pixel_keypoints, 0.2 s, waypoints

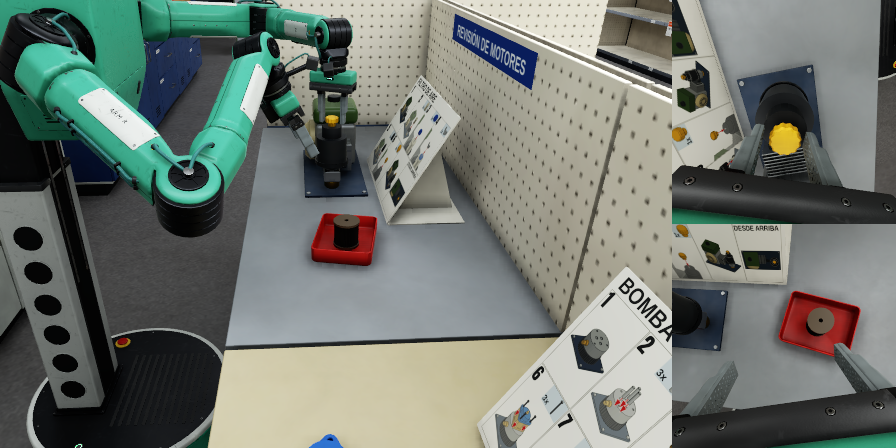R -67 -178 1155, 42 72 55, 31 46 -83, 110. L -9 -275 1393, -2 88 48, -95 -16 26, 45. Base. Camera 614, 1 -88 -47

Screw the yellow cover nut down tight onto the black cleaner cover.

R441304500 L496271500483342490507340510 B500500500
